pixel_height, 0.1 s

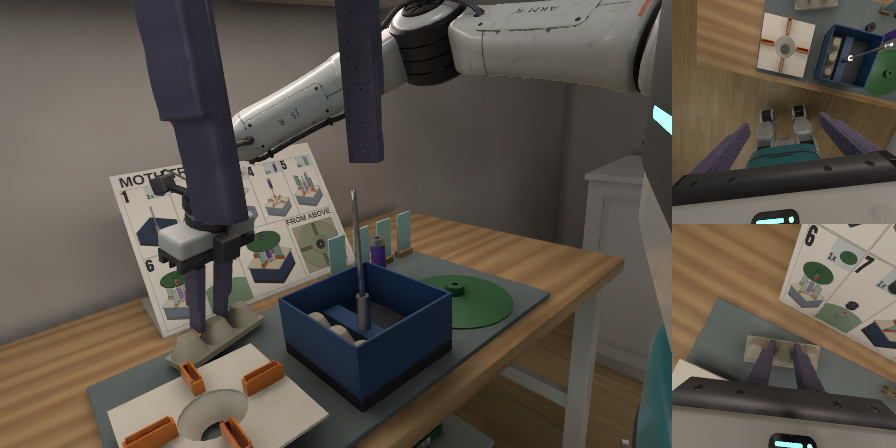R -226 303 546, -24 96 16, 56 0 83, 33. L -19 36 228, 0 100 0, 52 0 85, 128. Camera 364, -3 30 95, 100 10 0

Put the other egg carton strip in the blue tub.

R209292097500494500498 L309163328
